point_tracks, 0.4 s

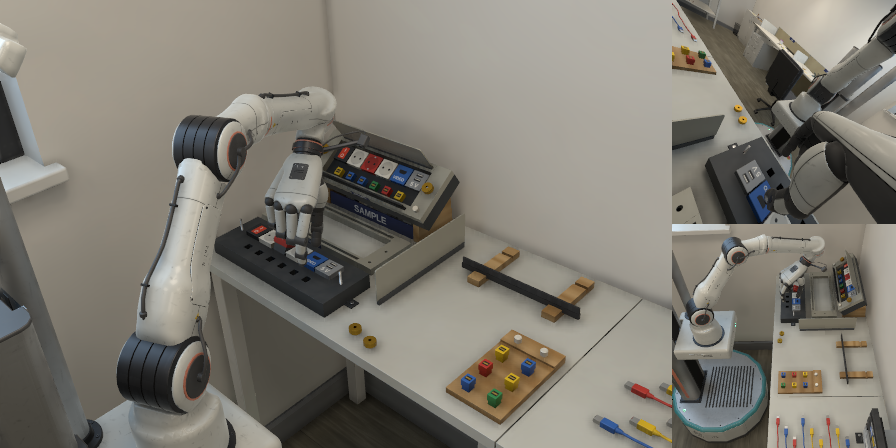R -57 50 1526, 3 90 43, -29 42 -86, 42, tips 22 22 177, 21 109 178, 9 62 106, -14 57 94, -30 56 84. Base. Camera 929, -8 -85 -52
0: (305.0, 194.4, 1.474)
1: (312.7, 240.5, 1.552)
2: (303.1, 253.6, 1.499)
3: (0.022, 0.022, 0.177)
4: (0.021, 0.109, 0.178)
5: (0.009, 0.062, 0.106)
6: (-0.014, 0.057, 0.094)
7: (-0.030, 0.056, 0.084)
base: (0.000, 0.000, 0.000)

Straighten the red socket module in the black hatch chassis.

0: (296.0, 189.4, 1.489)
1: (297.9, 233.3, 1.572)
2: (306.3, 246.3, 1.522)
3: (0.022, 0.024, 0.177)
5: (0.008, 0.062, 0.105)
7: (-0.030, 0.055, 0.085)
